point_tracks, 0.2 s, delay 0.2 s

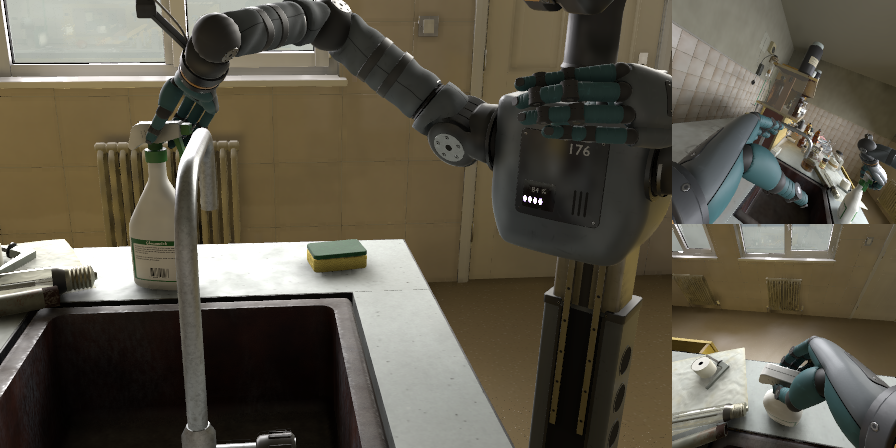R -274 -138 1058, -59 75 30, 7 -33 94, 19, tips 15 31 123, 21 65 125, 4 65 125, -13 59 122, -28 61 109. L 211 -118 697, -84 9 54, 54 13 83, 96, tips 15 12 123, 21 -106 124, 4 -106 125, -13 -107 122, -28 -104 102. Camera 1370, 1 -94 -33
0: (196.3, 67.8, 1.021)
1: (150.5, 135.0, 1.040)
2: (158.5, 129.8, 1.076)
3: (0.015, 0.031, 0.123)
4: (0.021, 0.065, 0.125)
5: (0.004, 0.065, 0.125)
6: (-0.013, 0.059, 0.122)
7: (-0.028, 0.061, 0.109)
10: (677.7, 81.8, 0.633)
11: (561.3, 119.7, 0.746)
12: (527.2, 88.4, 0.649)
13: (0.015, 0.012, 0.123)
14: (0.021, -0.106, 0.124)
15: (0.004, -0.106, 0.125)
16: (-0.013, -0.107, 0.122)
17: (-0.028, -0.104, 0.102)

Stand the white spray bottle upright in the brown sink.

0: (194.8, 52.6, 1.014)
1: (150.3, 119.6, 1.039)
2: (155.3, 116.7, 1.061)
3: (0.019, 0.059, 0.112)
4: (0.020, 0.046, 0.119)
5: (0.004, 0.057, 0.122)
6: (-0.013, 0.058, 0.122)
7: (-0.027, 0.061, 0.109)
10: (676.6, 82.1, 0.633)
11: (560.4, 119.8, 0.746)
12: (526.2, 88.5, 0.649)
